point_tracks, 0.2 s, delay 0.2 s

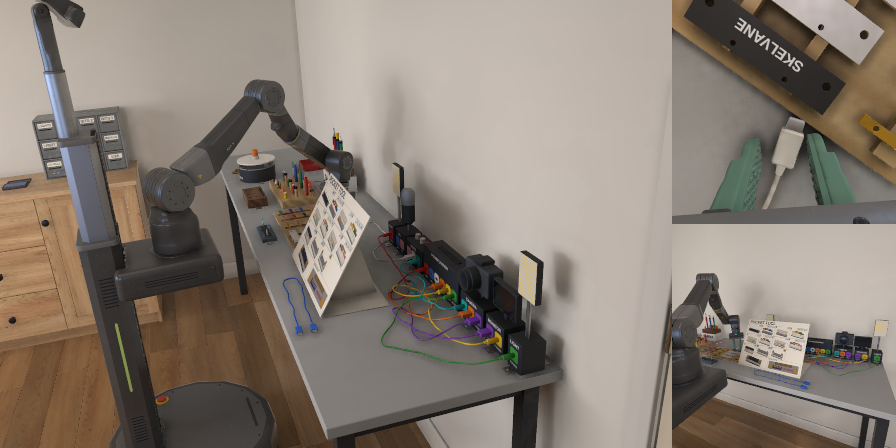R 9 -3 2190, -3 97 23, -83 -15 54, 34. Base. Camera 1619, -7 -93 -37
0: (338.4, 189.4, 2.163)
1: (343.6, 223.3, 2.176)
2: (331.2, 221.1, 2.205)
base: (0.000, 0.000, 0.000)

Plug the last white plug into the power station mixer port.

0: (338.5, 189.8, 2.163)
1: (339.9, 223.0, 2.185)
2: (335.3, 222.2, 2.196)
